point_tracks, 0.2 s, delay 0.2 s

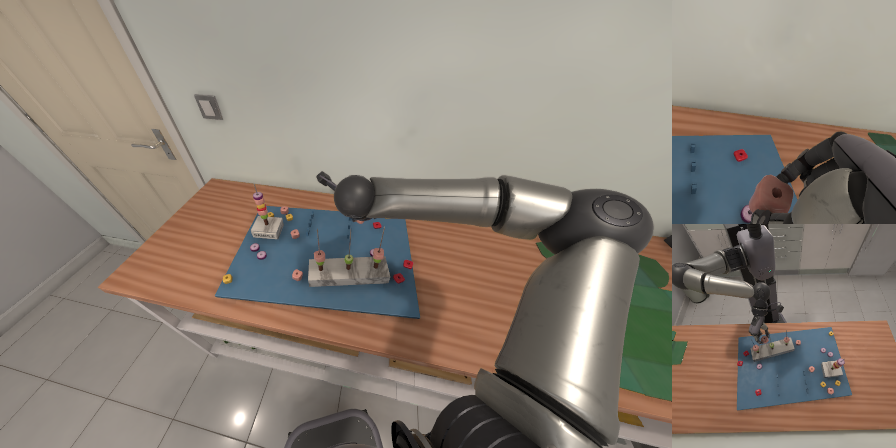R 63 -21 569, -22 43 88, 80 -43 41, 13, tips 13 21 104, 13 56 105, 6 37 53, -8 35 48. Base. Camera 636, 0 -70 -72
0: (378.4, 188.0, 0.464)
1: (354.8, 217.4, 0.562)
2: (364.6, 212.0, 0.576)
3: (0.013, 0.021, 0.104)
4: (0.013, 0.056, 0.105)
5: (0.006, 0.037, 0.053)
6: (-0.008, 0.035, 0.048)
base: (0.000, 0.000, 0.000)

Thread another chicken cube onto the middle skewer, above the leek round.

0: (368.6, 193.6, 0.439)
1: (347.7, 222.4, 0.539)
2: (354.3, 218.9, 0.548)
3: (0.014, 0.035, 0.100)
4: (0.015, 0.042, 0.101)
6: (-0.008, 0.036, 0.047)
